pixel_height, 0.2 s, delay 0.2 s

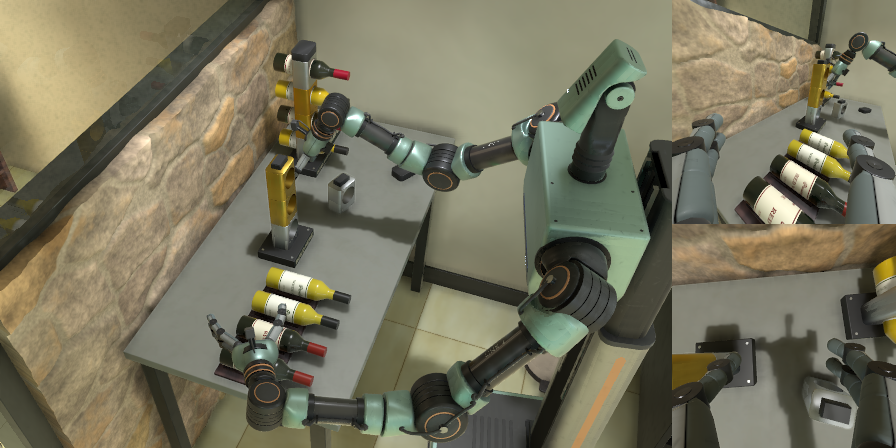R -98 1153 1418, -39 90 16, 39 0 92, 94, tips 0 -57 145, 12 55 147, -12 55 146. L -187 1093 849, -25 12 96, 97 0 25, 126, tips 0 75 145, 12 -74 147, -12 -74 147. Base. Camera 1327, 0 70 72, 100 0 0

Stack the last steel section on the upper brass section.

R300168166500500500501t500499500i500500500m500501500 L247316233500500500500 B500500500
